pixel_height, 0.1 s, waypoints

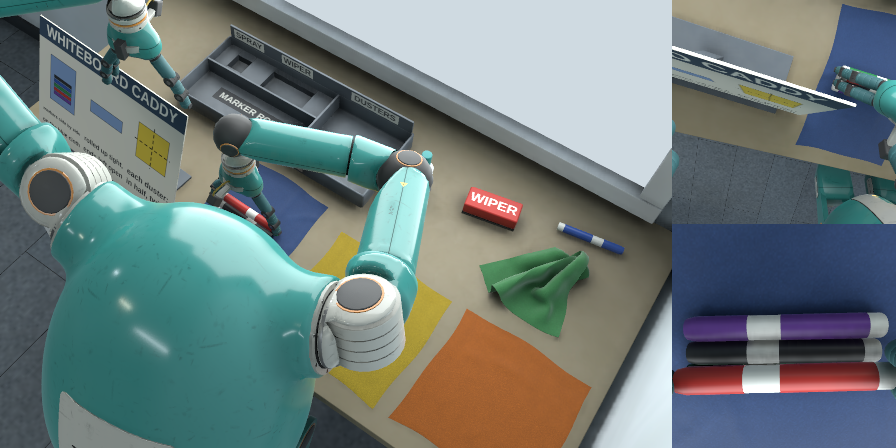R -144 1223 791, 1 100 0, -82 1 58, 126, tips 0 -75 145, 12 69 147, -12 74 146. L -297 953 865, -1 100 -1, 91 0 -41, 126, tips 0 75 146, 12 -74 147, -12 -74 147. Base. Camera 1264, 2 85 53, 100 -3 0

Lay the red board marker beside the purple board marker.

R245211035500500500490t500502501i500500500m500495502 L146086310501500500500i500500500m500501500 B500500500
